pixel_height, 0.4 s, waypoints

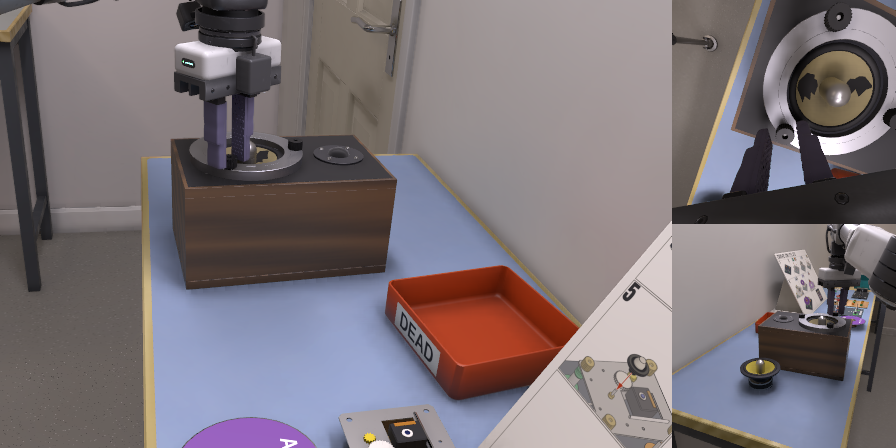R -95 277 720, 1 100 0, 61 0 79, 25. Base. Camera 433, 4 44 90, 100 -8 0

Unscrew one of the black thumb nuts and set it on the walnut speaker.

R228151157501610500500
